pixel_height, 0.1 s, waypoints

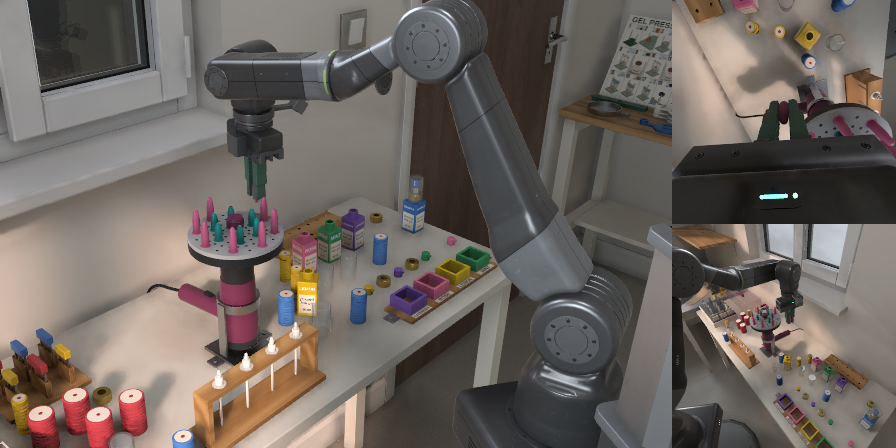R -128 579 1246, 0 100 0, 60 0 -80, 11. Base. Camera 831, 1 46 89, 100 -2 0

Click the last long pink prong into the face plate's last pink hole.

R240194267500499501489 B500500500
